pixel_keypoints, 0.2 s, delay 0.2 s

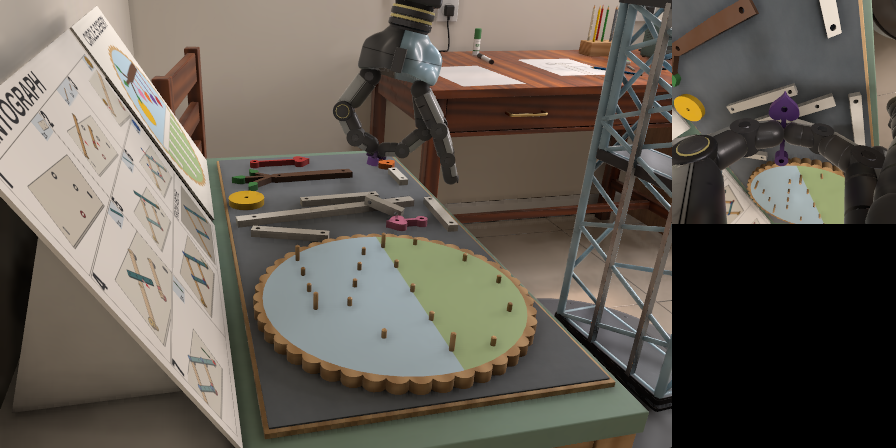R 60 -104 895, -23 92 31, 96 26 -8, 0, tips 0 -12 158, 30 109 168, 0 9 160, -30 110 168. Camera 1123, 2 -91 -42

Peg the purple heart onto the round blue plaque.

R557278432525405431538412423t500501499i500500500m500498499r500500500
